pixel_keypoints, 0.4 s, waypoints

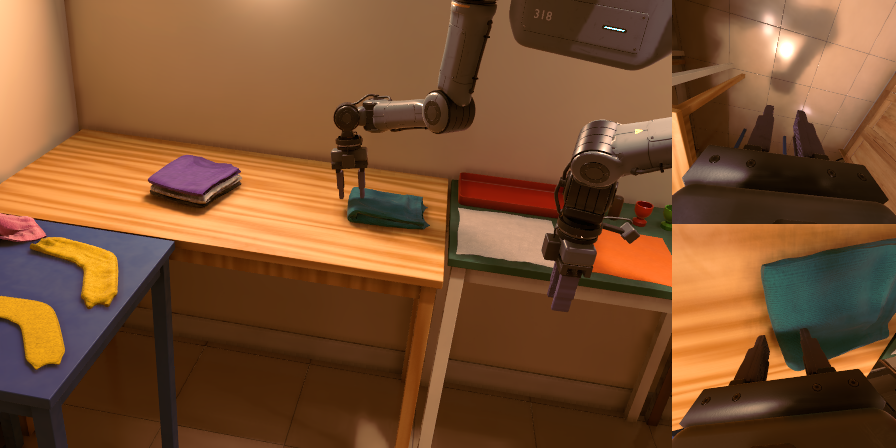R 43 -83 1803, 7 96 28, 99 -4 -12, 45. L 384 127 1144, -8 88 47, -12 46 -88, 30. Base. Camera 1628, 7 -88 -47

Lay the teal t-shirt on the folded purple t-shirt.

R512400506503465506527463506 B500500500
